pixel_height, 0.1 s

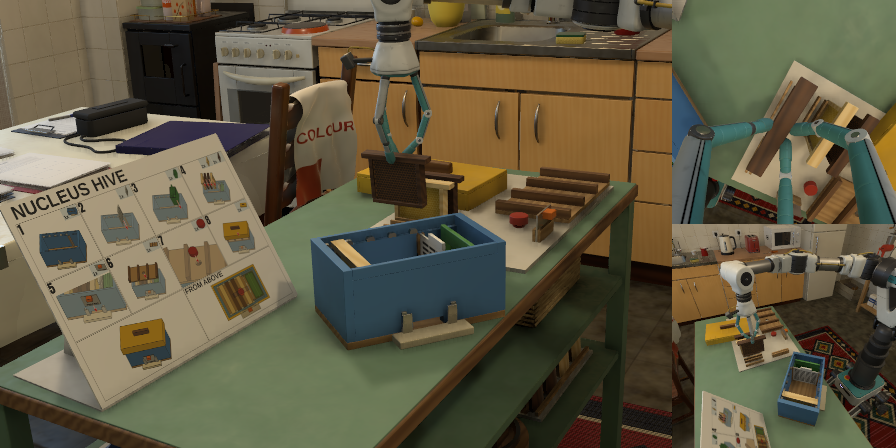R 86 450 1622, 0 100 -1, 55 1 83, 18, tips 0 -21 201, 9 8 199, -10 8 199. Base. Camera 631, -2 34 94, 100 5 0

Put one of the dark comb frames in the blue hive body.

R393134227501510499485t500522493i496484496m504486496 B500500500
